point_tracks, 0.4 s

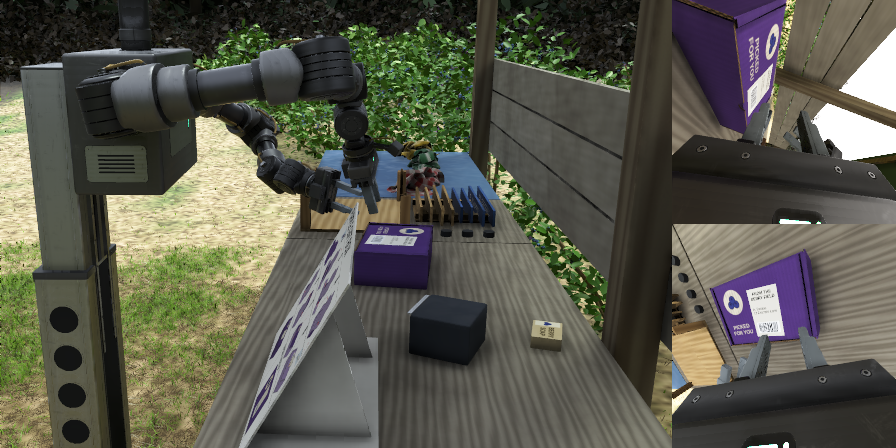R 85 -48 1571, 26 83 50, -16 55 -82, 40. L 48 -54 1732, 80 34 -50, 21 -93 -30, 40. Base. Camera 562, 1 -96 -27
0: (360.0, 154.6, 1.510)
1: (374.5, 194.6, 1.595)
2: (371.4, 208.6, 1.546)
10: (316.5, 186.1, 1.792)
11: (357.3, 189.7, 1.723)
12: (352.0, 212.7, 1.741)
base: (0.000, 0.000, 0.000)

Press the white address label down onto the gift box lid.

0: (360.6, 154.6, 1.512)
1: (374.8, 194.8, 1.597)
2: (371.7, 208.7, 1.547)
10: (316.7, 186.2, 1.793)
11: (357.5, 189.9, 1.725)
12: (352.1, 212.8, 1.742)
